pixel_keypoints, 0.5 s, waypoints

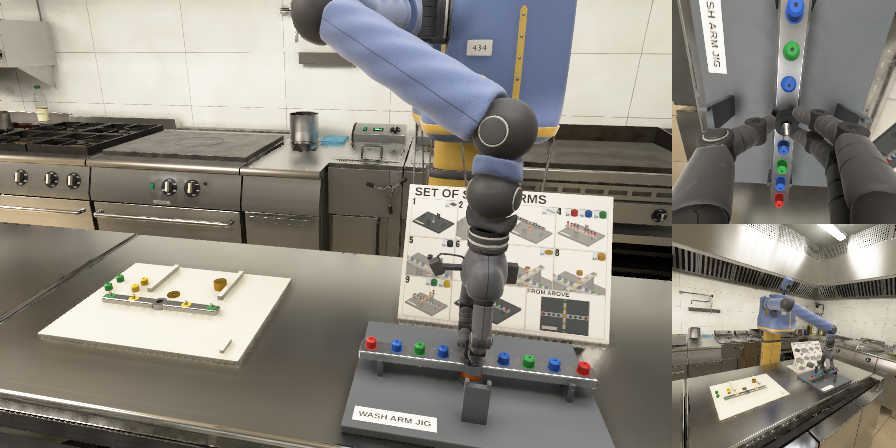R 234 202 794, 0 93 36, 20 -35 91, 18, tips 0 -21 177, 15 20 178, -15 19 179. Base. Camera 565, 0 -93 -36

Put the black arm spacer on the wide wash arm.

R645587502638687511636674493t500505498i500497499m500497498 B500500500
